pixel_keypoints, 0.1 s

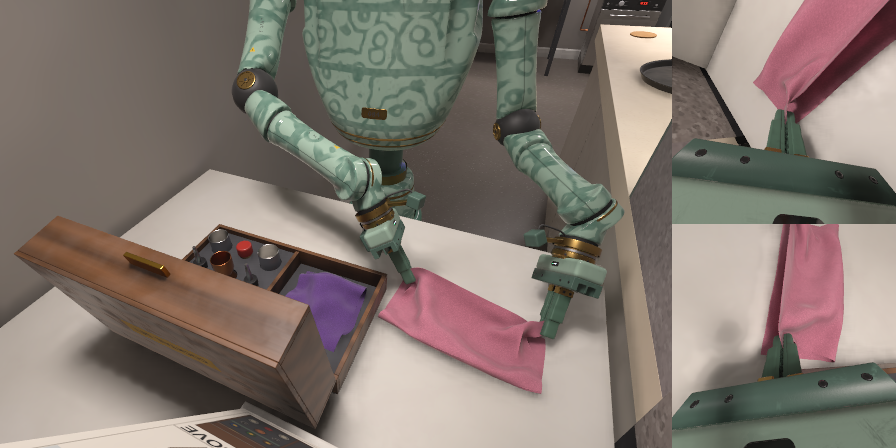R 138 98 723, 48 86 19, -27 35 -90, 2. L 349 174 630, -34 94 0, -3 -1 100, 2. Base. Camera 584, -5 -77 -64

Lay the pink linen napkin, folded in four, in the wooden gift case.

R542493507572570503570576511 L732553506706651502711656510 B500500500
